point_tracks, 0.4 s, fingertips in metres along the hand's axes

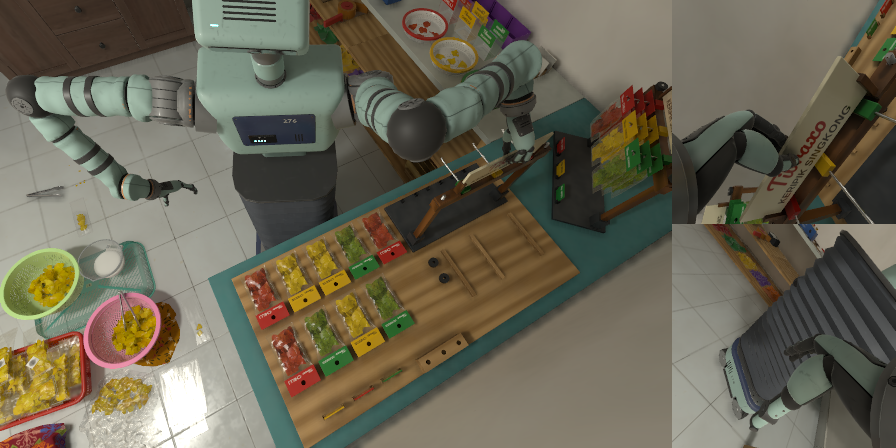R -540 -93 1153, -4 42 91, 82 -50 27, 81, tips 13 -10 103, 18 89 104, 3 90 105. L 398 -154 763, 17 33 93, -40 -84 37, 2, tips 13 -31 104, 18 -46 105, 3 -45 105. Base. Camera 1749, 4 -41 -91
0: (164.7, 177.3, 1.044)
1: (165.3, 203.1, 1.140)
2: (192.8, 189.2, 1.167)
3 thumb: (0.013, -0.010, 0.103)
4 index: (0.018, 0.089, 0.104)
5 middle: (0.003, 0.090, 0.105)
10: (527.6, 124.0, 0.651)
11: (505.6, 152.1, 0.767)
12: (511.2, 159.4, 0.759)
13 thumb: (0.013, -0.031, 0.104)
14 index: (0.018, -0.046, 0.105)
15 middle: (0.003, -0.045, 0.105)
base: (0.000, 0.000, 0.000)

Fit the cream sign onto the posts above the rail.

10: (527.5, 123.9, 0.651)
11: (505.0, 151.5, 0.767)
12: (511.5, 159.8, 0.758)
13 thumb: (0.013, -0.029, 0.104)
14 index: (0.018, -0.047, 0.105)
15 middle: (0.003, -0.046, 0.105)
